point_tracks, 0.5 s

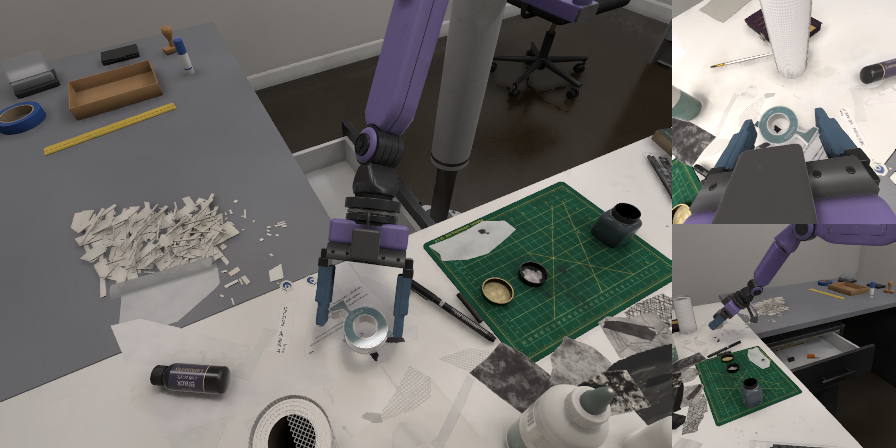R 30 120 475, -11 99 0, -98 -11 19, 85. Camera 691, -8 -65 -75
0: (369.6, 223.8, 0.475)
1: (400.9, 325.5, 0.465)
2: (318.5, 312.4, 0.485)

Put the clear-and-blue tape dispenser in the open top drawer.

0: (367.4, 164.8, 0.540)
1: (408.8, 246.5, 0.538)
2: (338.1, 251.2, 0.542)
